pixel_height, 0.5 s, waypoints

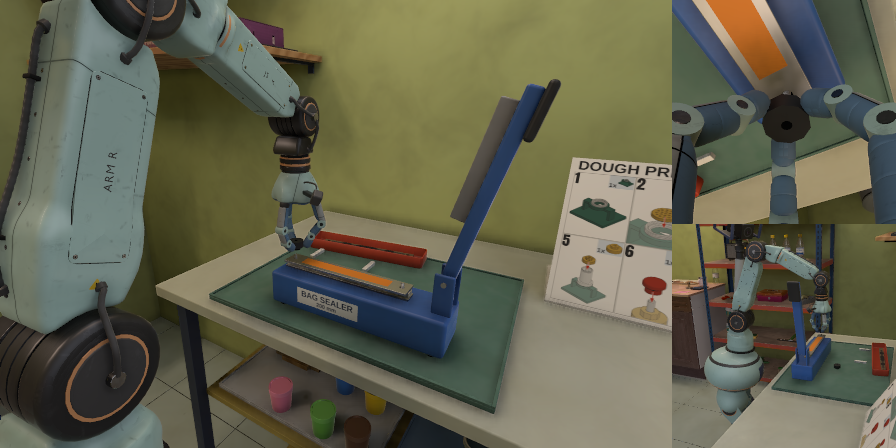R -78 281 701, 0 100 0, -100 0 -1, 25, tips 0 -19 146, 18 10 146, -19 10 146. Base. Camera 423, 0 33 95, 100 -1 0

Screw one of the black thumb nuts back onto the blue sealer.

R296244133500500500486t500507497i489494495m511493494 B500500500
